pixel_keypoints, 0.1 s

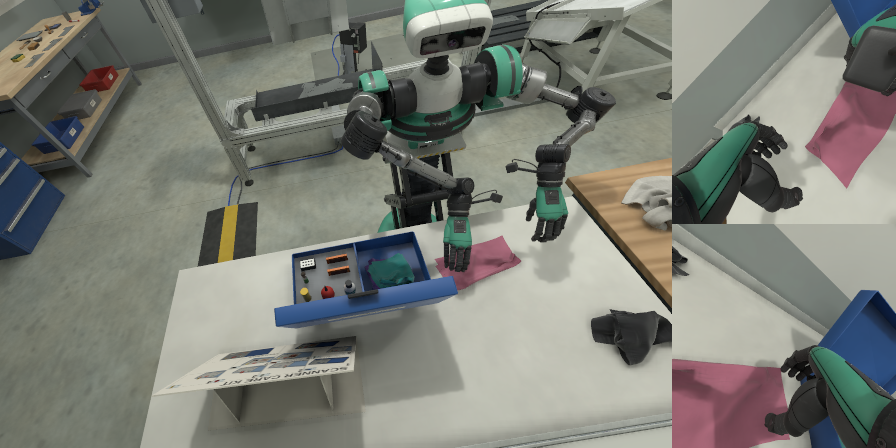R 381 106 947, 13 75 65, -19 66 -73, 64, tips 15 7 124, 21 86 126, 4 86 125, -13 87 122, -27 89 109. L 592 11 926, 14 61 78, 8 -79 61, 60, tips 15 -9 124, 21 -84 125, 4 -84 126, -13 -84 121, -27 -87 109. Base. Camera 1781, -14 -61 -78

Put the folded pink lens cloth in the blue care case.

R632507492625533494625563499t500500500i500500500m500500500r500500500l500501500 L710464500691491497698518503t499500500i500500500m500500500r500500500 B500500500
